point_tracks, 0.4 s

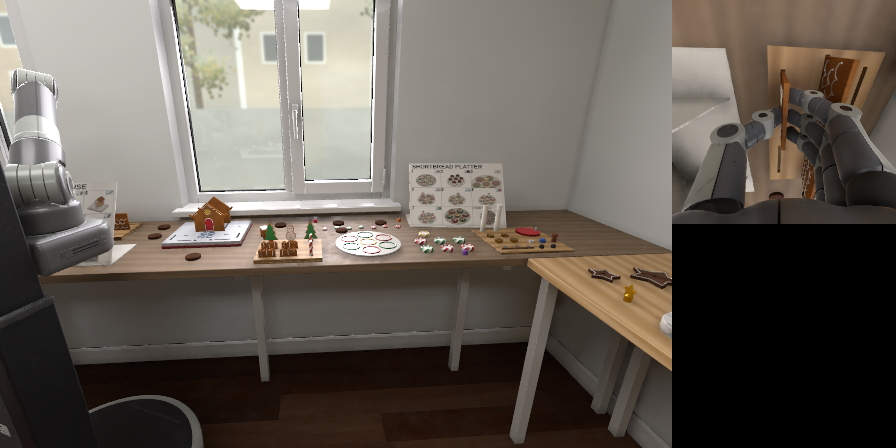R -1149 -13 1386, 1 93 38, -6 -38 92, 1, tips 0 -13 176, 30 11 178, 0 11 178, -30 12 178. Base. Camera 505, -1 -95 -32
0: (45.9, 191.8, 1.341)
1: (53.7, 220.8, 1.377)
2: (57.3, 218.9, 1.396)
3: (0.000, -0.013, 0.176)
4: (0.030, 0.011, 0.178)
5: (0.000, 0.011, 0.178)
6: (-0.030, 0.012, 0.178)
base: (0.000, 0.000, 0.000)

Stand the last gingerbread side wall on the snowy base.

0: (46.5, 181.5, 1.330)
1: (54.8, 211.0, 1.366)
2: (57.9, 209.3, 1.384)
3: (0.000, 0.006, 0.167)
4: (0.030, 0.001, 0.174)
5: (0.000, 0.003, 0.174)
6: (-0.030, 0.002, 0.174)
